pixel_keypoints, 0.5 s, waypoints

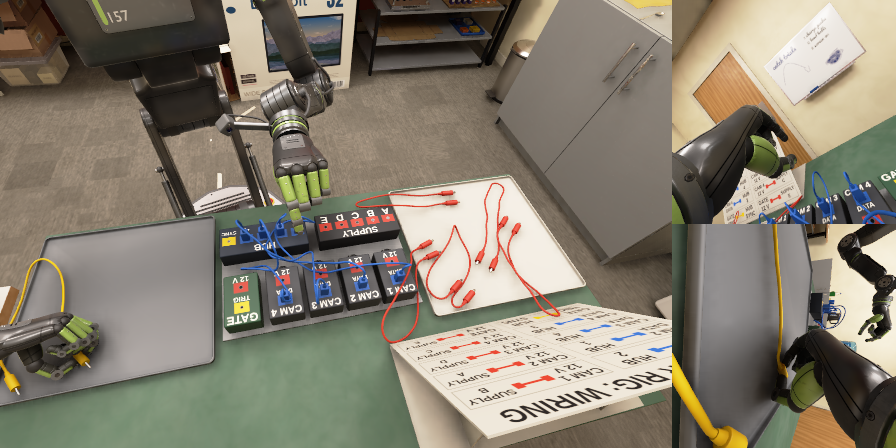R -442 240 560, 53 74 41, 55 -67 49, 6, tips 18 29 106, 19 56 108, 6 43 75, -10 40 66, -21 39 59. L -58 -1 478, 14 97 17, -18 -14 97, 12, tips 15 -27 124, 15 -66 125, 6 -43 74, -10 -41 66, -21 -39 59. Base. Camera 625, 5 -56 -82

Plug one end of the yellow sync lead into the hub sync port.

R190638503247708505257693500t502523489i504480486m500500495r500500496l501501496 L447378500460495504462501495t500500500i500500500m500500500r500500499l501501499 B500500500
